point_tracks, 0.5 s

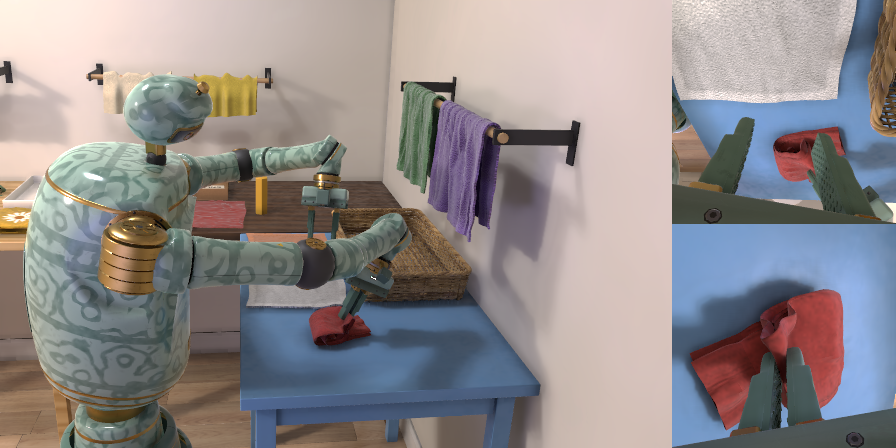R 23 203 1432, -47 87 13, -80 -36 -49, 7. L -35 31 1596, -9 100 -1, 99 9 -15, 47. Base. Camera 715, 4 -94 -33
0: (371.0, 267.3, 1.417)
1: (350.1, 315.3, 1.439)
2: (340.8, 311.9, 1.426)
10: (325.3, 187.5, 1.598)
11: (334.2, 236.5, 1.591)
12: (307.8, 234.1, 1.601)
base: (0.000, 0.000, 0.000)

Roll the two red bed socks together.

0: (374.7, 272.9, 1.432)
1: (354.2, 320.5, 1.452)
2: (345.6, 317.5, 1.440)
